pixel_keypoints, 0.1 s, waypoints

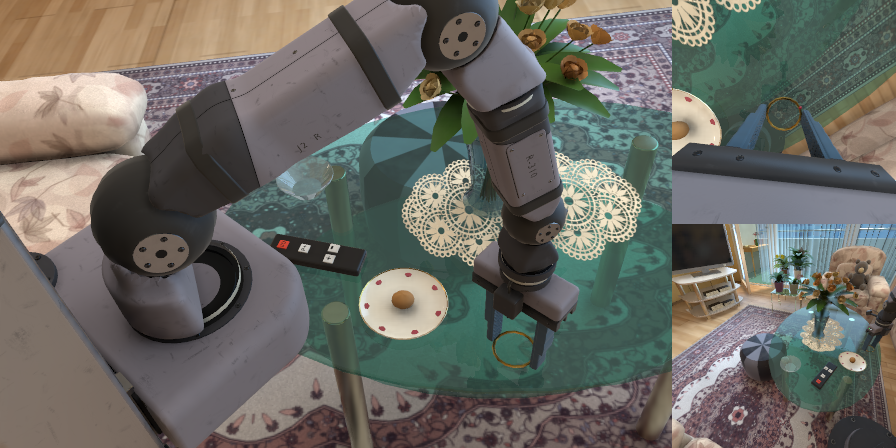R 261 175 938, 13 68 72, 70 45 -55, 62. Camera 1355, -12 -69 -72

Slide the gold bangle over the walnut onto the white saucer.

R670560468642620470688664471
